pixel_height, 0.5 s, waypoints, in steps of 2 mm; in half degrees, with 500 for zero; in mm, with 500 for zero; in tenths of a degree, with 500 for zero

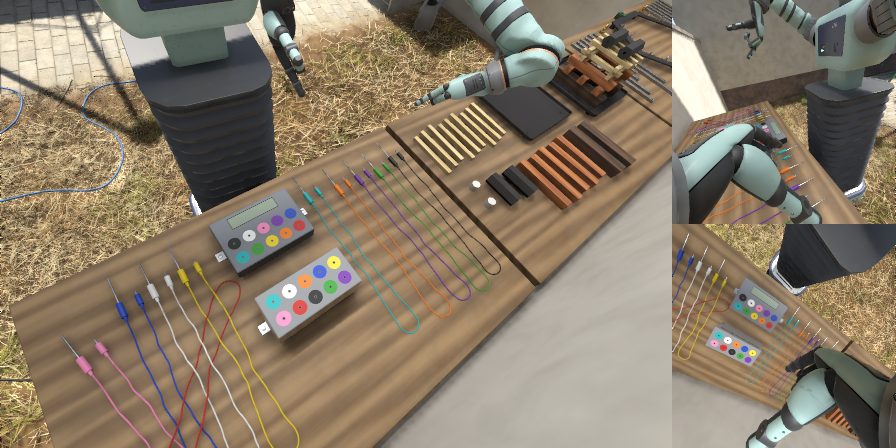R -12 300 389, 45 39 -80, 5 88 47, 60, tips 13 -11 103, 13 88 104, 5 37 63. L 291 467 593, -33 81 49, 83 0 56, 60, tips 13 11 103, 13 -87 104, 5 -37 62. Base. Camera 1584, 12 88 46, 99 -14 0

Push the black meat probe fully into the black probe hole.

R296141576501500501501t500500500i501501500m500500500 L413136493501499501499t500500500i500498500m500500501 B500500500
